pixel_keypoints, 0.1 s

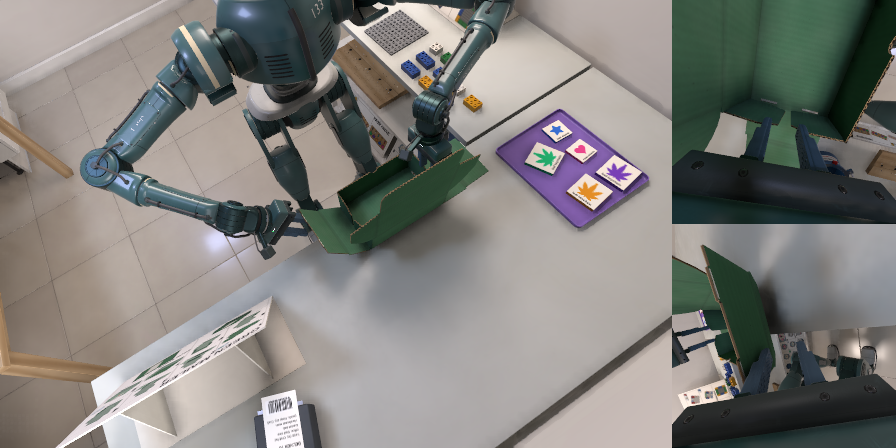R -75 6 1008, 76 10 64, -53 67 52, 35. L 241 -148 1020, 19 49 85, -51 -69 51, 34. Base. Camera 1765, -14 -43 -89

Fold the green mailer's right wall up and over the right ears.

R445490459492480470470517480 L592372510583406511599428509
